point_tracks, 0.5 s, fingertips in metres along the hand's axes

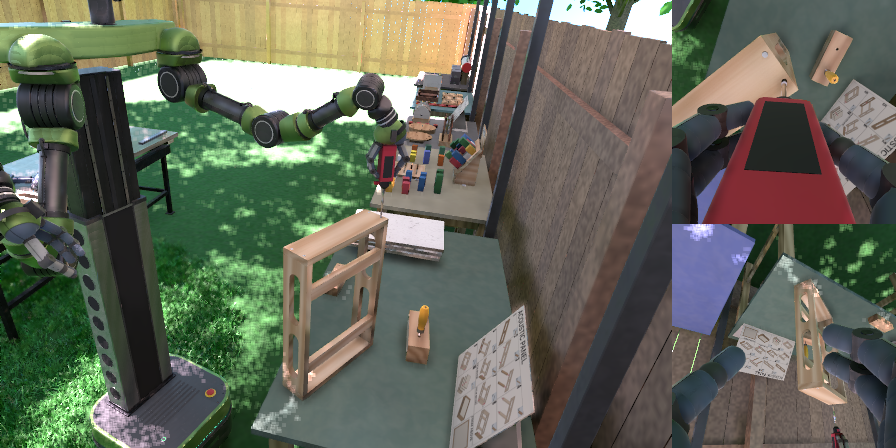R -518 74 873, 50 67 55, -39 -40 83, 55, tips 0 -37 145, 12 35 146, -12 36 147. L 143 -148 1282, -6 89 45, 99 -1 15, 35, tips 0 25 143, 12 -27 146, -12 -26 146. Base. Camera 1867, 6 -89 -46
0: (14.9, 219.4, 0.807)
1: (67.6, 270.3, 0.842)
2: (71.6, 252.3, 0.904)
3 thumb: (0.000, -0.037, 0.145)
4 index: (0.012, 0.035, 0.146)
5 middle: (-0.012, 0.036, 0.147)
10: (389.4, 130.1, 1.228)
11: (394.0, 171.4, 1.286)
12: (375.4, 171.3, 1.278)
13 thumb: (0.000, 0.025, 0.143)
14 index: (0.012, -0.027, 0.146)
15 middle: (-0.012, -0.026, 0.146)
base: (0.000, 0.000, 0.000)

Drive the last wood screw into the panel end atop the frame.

0: (16.2, 219.8, 0.807)
1: (68.7, 270.8, 0.842)
2: (72.7, 252.7, 0.904)
3 thumb: (0.000, -0.036, 0.145)
10: (389.4, 137.2, 1.236)
11: (390.9, 177.8, 1.294)
12: (377.5, 177.5, 1.289)
13 thumb: (0.000, -0.016, 0.121)
14 index: (0.012, 0.009, 0.132)
15 middle: (-0.012, 0.009, 0.131)
